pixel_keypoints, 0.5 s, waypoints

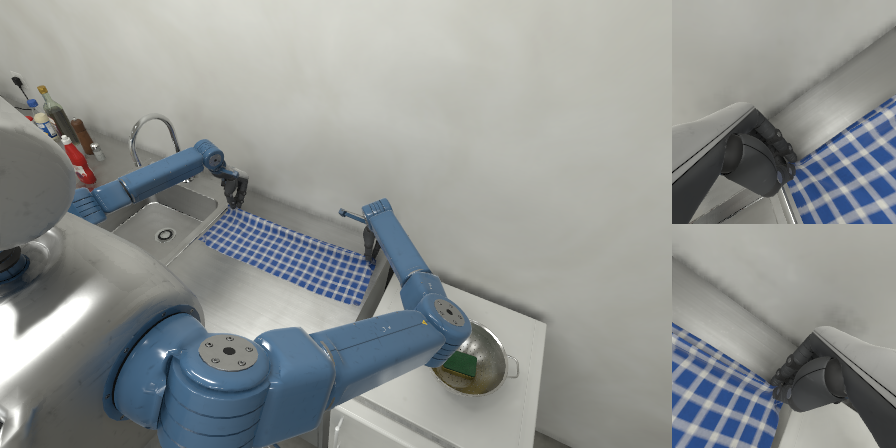R 122 111 1354, -15 83 54, 42 -44 79, 0, tips 20 55 178, 33 71 178, 8 72 177, -14 60 83, -32 59 75. L -406 -82 1521, -15 84 53, -42 43 -80, 0, tips 21 -52 174, 33 -70 178, 8 -69 176, -14 -59 82, -31 -59 74. Camera 1149, 3 -69 -72

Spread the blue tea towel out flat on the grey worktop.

R539503500531549492535539509t501486499i500521499m501520500r500498507l502497509 L400428500396472493403465508t500510502i500478501m501478502r500501509l501502508
